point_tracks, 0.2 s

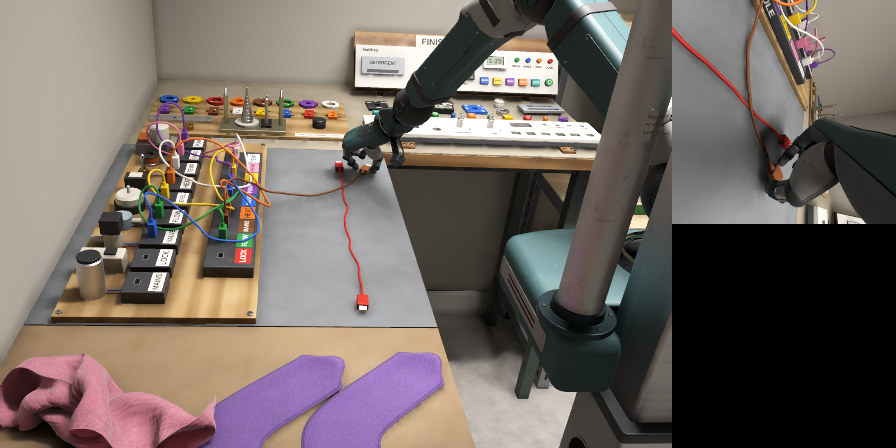R 61 -125 1430, 13 53 84, -93 -23 29, 13, tips 15 27 124, 15 67 126, 6 43 74. Base. Camera 608, 6 -87 -49
0: (357.4, 130.0, 1.329)
1: (370.2, 167.2, 1.425)
2: (355.7, 164.1, 1.435)
3: (0.015, 0.027, 0.124)
4: (0.015, 0.067, 0.126)
5: (0.006, 0.043, 0.074)
base: (0.000, 0.000, 0.000)

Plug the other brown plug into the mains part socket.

0: (357.1, 131.0, 1.330)
1: (370.1, 168.1, 1.426)
2: (355.5, 165.0, 1.436)
